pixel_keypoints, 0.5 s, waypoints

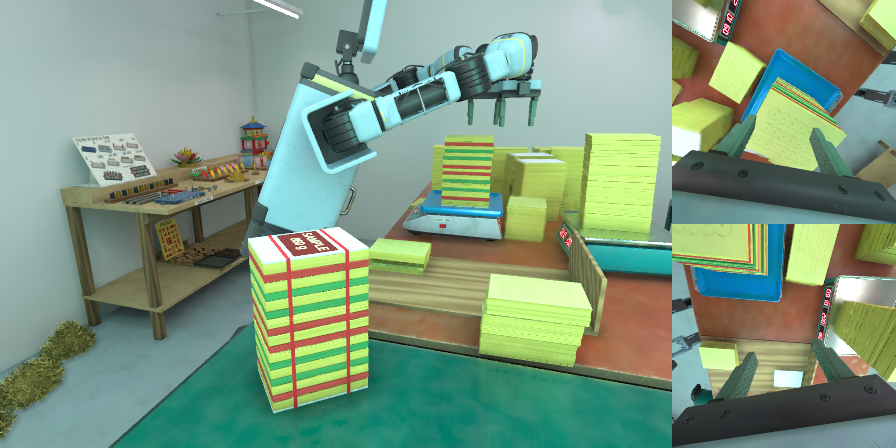R 547 -308 1280, 2 97 23, 100 -1 -4, 76. L 499 -349 1433, 1 95 30, -100 1 3, 75. Base. Camera 464, -2 -96 -27

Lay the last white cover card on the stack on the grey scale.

R703341469685404461715402476 L658340463641397458668395471 B500500499
